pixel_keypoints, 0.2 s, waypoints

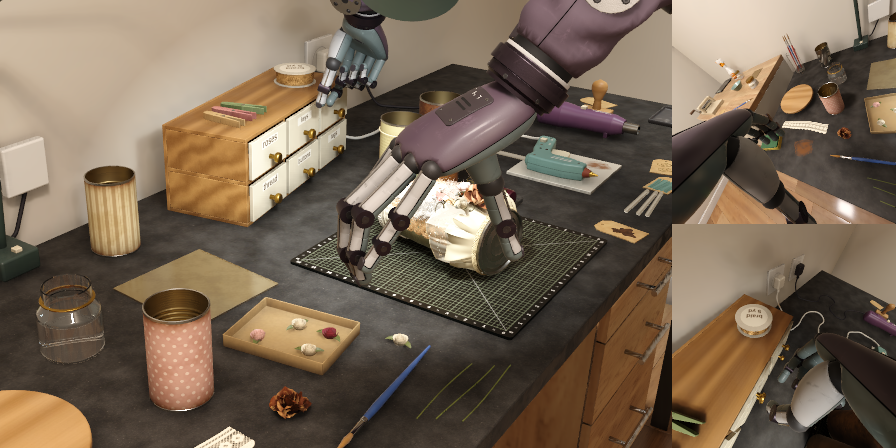R -14 -197 1439, -41 87 29, 33 -15 93, 15, tips 15 19 140, 15 64 141, 7 35 80, -9 32 70, -22 32 63. L 84 24 761, -2 91 42, 98 -6 17, 114, tips 15 24 137, 21 -109 141, 4 -109 141, -13 -110 136, -28 -111 118. Camera 583, 2 -91 -42

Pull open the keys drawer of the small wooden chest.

R517223504481328506489327503t500500500i500500500m500500500r500500500l500500500 L609336500
